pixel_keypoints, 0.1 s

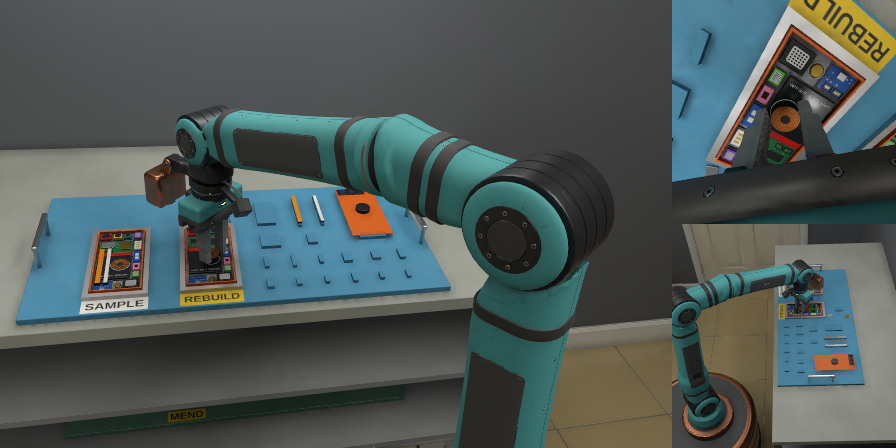R -217 47 1105, -8 83 55, -54 43 -73, 29. Camera 710, 8 -83 -55

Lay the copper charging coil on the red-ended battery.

R376455503385534501370551504
